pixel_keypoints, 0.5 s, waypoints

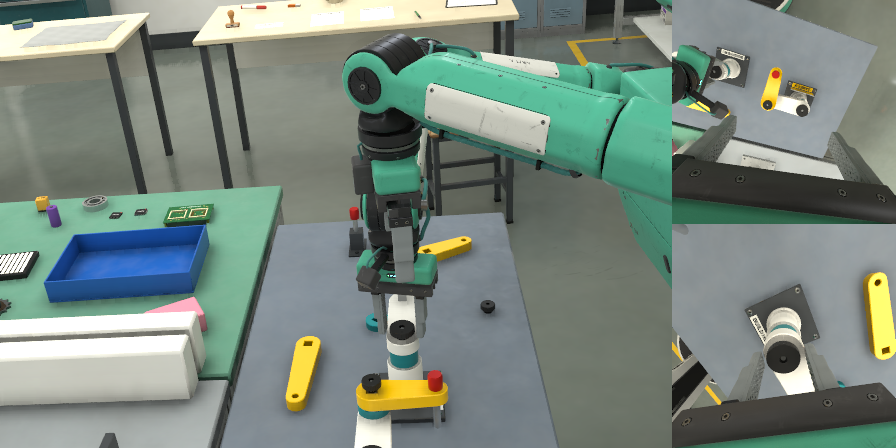R 100 156 1273, 10 87 47, -95 -5 31, 49. L 73 24 977, 10 88 47, 5 47 -88, 110. Base. Camera 888, -10 -88 -47

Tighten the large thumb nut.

R559552500577635526552669474 L554389500568572500555491500 B500501500
